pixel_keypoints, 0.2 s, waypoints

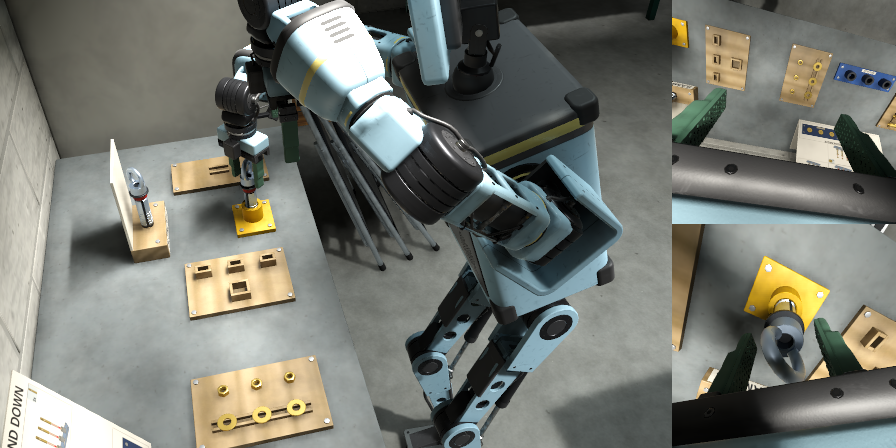R -199 -108 1603, 2 74 67, 79 40 -47, 59. L -76 -138 1055, 3 74 67, 22 65 -73, 110. Base. Camera 1109, -3 -75 -66

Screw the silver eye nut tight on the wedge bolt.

R406362500405423494418432506 L441251500456397500441325500 B500500500
